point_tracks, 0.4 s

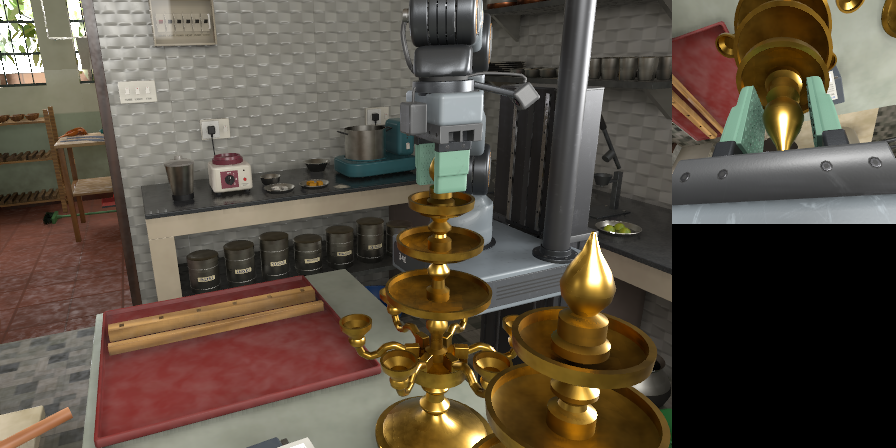R 128 -56 640, 4 95 30, 27 28 -92, 39. Base. Camera 528, -3 -95 -31
0: (442.1, 75.6, 0.603)
1: (429.0, 172.4, 0.667)
2: (451.1, 182.2, 0.613)
base: (0.000, 0.000, 0.000)

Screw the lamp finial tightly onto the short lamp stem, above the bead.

0: (441.8, 75.2, 0.604)
1: (431.4, 175.9, 0.645)
2: (447.0, 177.3, 0.635)
